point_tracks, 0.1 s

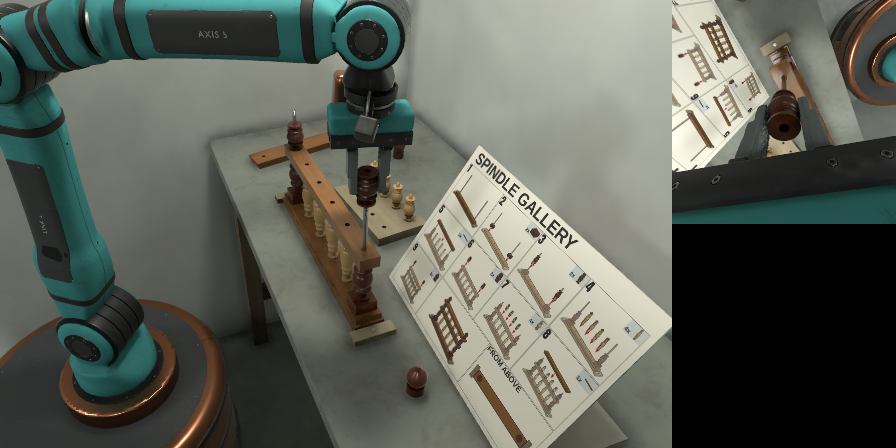R 45 -59 781, 0 79 61, -99 7 -9, 31. Camera 718, 0 -79 -61
0: (369.3, 106.9, 0.708)
1: (383.2, 181.7, 0.783)
2: (348.8, 183.9, 0.779)

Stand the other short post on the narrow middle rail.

0: (369.2, 111.7, 0.713)
1: (372.8, 186.4, 0.787)
2: (359.2, 187.2, 0.785)
